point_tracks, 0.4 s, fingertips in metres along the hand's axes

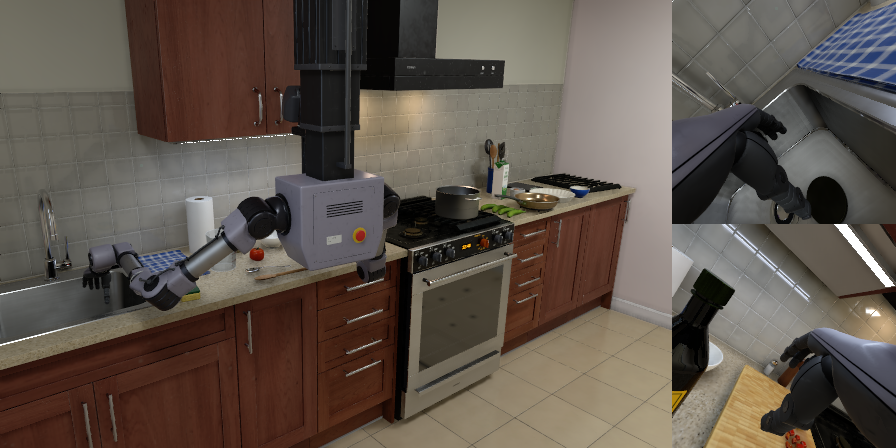R -47 -70 2248, -28 69 67, -44 -71 55, 76, tips 15 1 124, 25 93 125, 5 92 125, -15 93 122, -37 91 108. L -822 243 1864, -10 92 39, 54 38 -75, 95, tips 15 8 124, 25 -101 125, 5 -102 125, -16 -102 122, -39 -97 106. Base. Camera 1660, 0 -96 -28
0: (331.8, 185.9, 2.168)
1: (328.9, 214.5, 2.222)
2: (319.3, 198.8, 2.275)
3 thumb: (0.015, 0.001, 0.124)
4 index: (0.025, 0.093, 0.125)
5 middle: (0.005, 0.092, 0.125)
6 ring: (-0.015, 0.093, 0.122)
7 little: (-0.037, 0.091, 0.108)
10: (100.4, 261.6, 1.818)
11: (106.3, 299.6, 1.821)
12: (99.4, 284.1, 1.908)
13 thumb: (0.015, 0.008, 0.124)
14 index: (0.025, -0.101, 0.125)
15 middle: (0.005, -0.102, 0.125)
16 ring: (-0.016, -0.102, 0.122)
17 little: (-0.039, -0.097, 0.106)
base: (0.000, 0.000, 0.000)

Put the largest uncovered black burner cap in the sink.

0: (331.8, 185.8, 2.168)
1: (328.9, 214.4, 2.222)
2: (319.3, 198.7, 2.275)
4 index: (0.024, 0.093, 0.125)
7 little: (-0.038, 0.092, 0.108)
10: (107.5, 238.7, 1.792)
11: (111.9, 275.7, 1.824)
12: (102.7, 254.9, 1.893)
13 thumb: (0.015, 0.009, 0.124)
14 index: (0.025, -0.102, 0.125)
16 ring: (-0.015, -0.102, 0.122)
17 little: (-0.039, -0.099, 0.105)
